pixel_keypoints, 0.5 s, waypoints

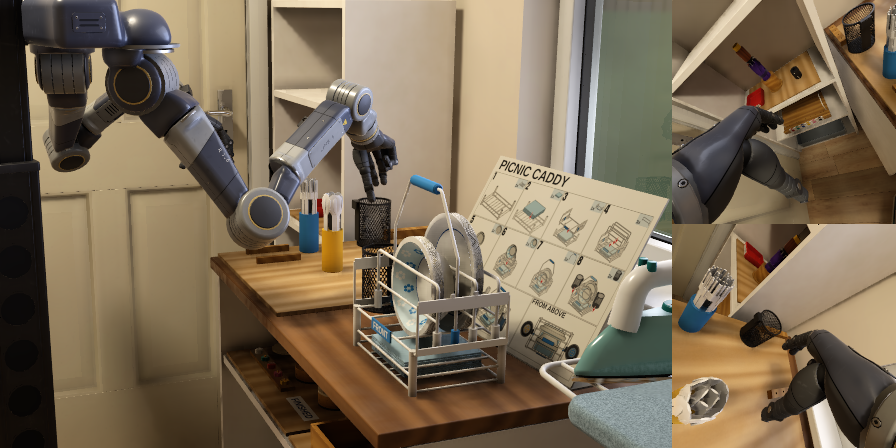R 79 -74 1890, 23 93 30, 19 -34 92, 93, tips 15 -7 124, 23 101 126, 6 101 125, -10 40 66, -21 39 60. L -297 -144 2148, -1 97 23, -83 12 -54, 96, tips 15 12 123, 21 -106 124, 4 -106 125, -13 -107 122, -28 -104 102. Base. Camera 530, 0 -97 -23

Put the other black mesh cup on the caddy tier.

R527373579541461587531437579t500500500m500499500r500500500l500500500 L370328500
